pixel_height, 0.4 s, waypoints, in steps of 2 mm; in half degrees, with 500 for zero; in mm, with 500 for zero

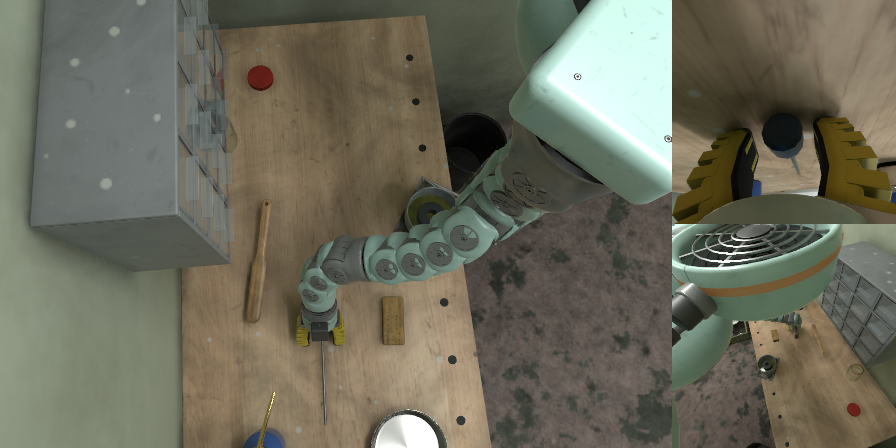R -22 1084 43, 2 86 -51, 100 0 3, 47. Camera 1980, 1 97 26, 100 -1 0

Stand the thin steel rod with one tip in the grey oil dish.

R321336447500500500490
